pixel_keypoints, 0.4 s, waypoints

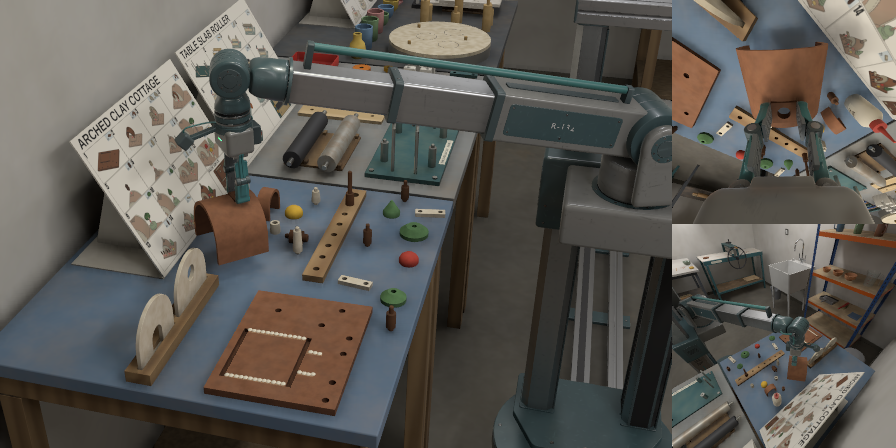R -182 -63 1664, 1 86 51, -46 -45 76, 31. Base. Camera 942, 0 -86 -51

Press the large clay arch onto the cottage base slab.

R396314451405410462396405444 B500500500
